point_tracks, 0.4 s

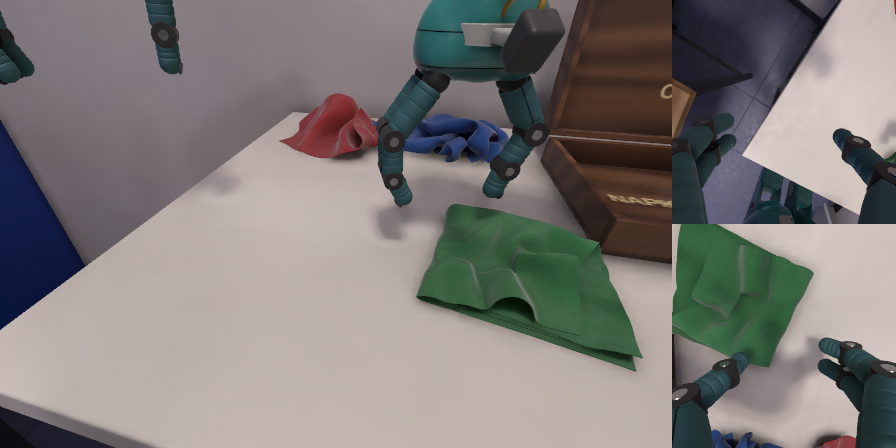R 100 -37 288, -1 82 57, -100 1 -3, 67, tips 0 -43 145, 12 41 146, -12 41 147. L -196 -134 258, -1 83 56, 97 -14 22, 96, tips 0 57 146, 12 -56 146, -12 -56 147. Base. Head 14 34. Camera 195, 0 -82 -57
0: (482.6, 23.7, 0.220)
1: (495.1, 181.0, 0.289)
2: (398.5, 182.0, 0.287)
3: (0.000, -0.043, 0.145)
4: (0.012, 0.041, 0.146)
5: (-0.012, 0.041, 0.147)
10: (4.4, -172.7, 0.190)
11: (168.1, 53.2, 0.271)
12: (3.9, 57.1, 0.246)
13: (0.000, 0.057, 0.146)
14: (0.012, -0.056, 0.146)
15: (-0.012, -0.056, 0.147)
base: (0.000, 0.000, 0.000)
head: (0.248, 0.601)

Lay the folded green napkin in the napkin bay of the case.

0: (486.8, 25.9, 0.224)
1: (496.4, 178.9, 0.296)
2: (403.3, 183.3, 0.288)
3: (0.000, -0.043, 0.146)
4: (0.012, 0.042, 0.147)
5: (-0.012, 0.042, 0.147)
10: (4.4, -172.6, 0.190)
11: (168.2, 53.3, 0.271)
12: (3.7, 57.1, 0.246)
13: (0.000, 0.057, 0.145)
head: (0.248, 0.599)
